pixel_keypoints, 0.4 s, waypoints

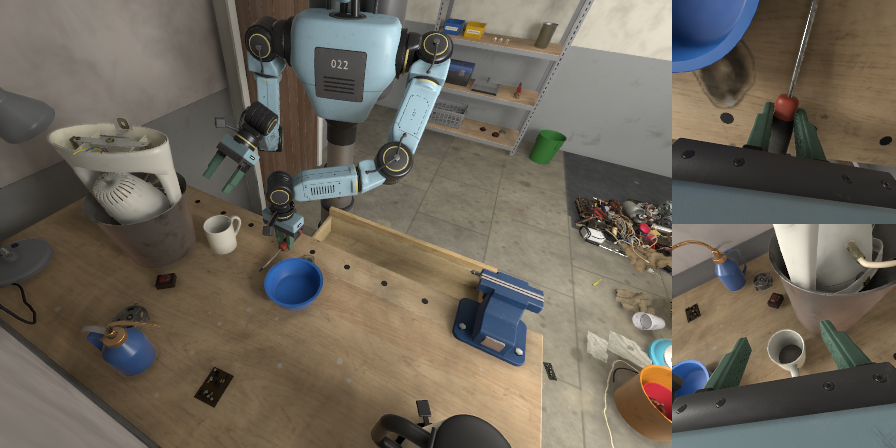R -322 -115 816, -57 82 0, -72 -51 47, 84. L -154 58 918, -5 71 70, -86 -38 34, 25. Camera 882, 5 -71 -70

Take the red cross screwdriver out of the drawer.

R407381499392448499371423499 L447491515447530509452534518
